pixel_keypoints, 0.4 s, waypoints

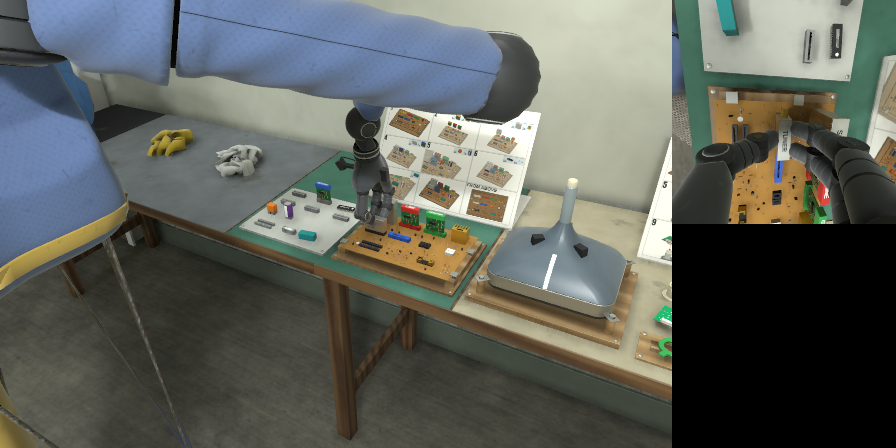R 97 -20 1306, 14 76 64, 53 -60 60, 11, tips 0 -17 176, 15 16 177, -15 17 177. Base. Camera 1520, -6 -85 -53

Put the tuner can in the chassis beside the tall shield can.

R533432503535494505539487500t500523489i500482492m500482493
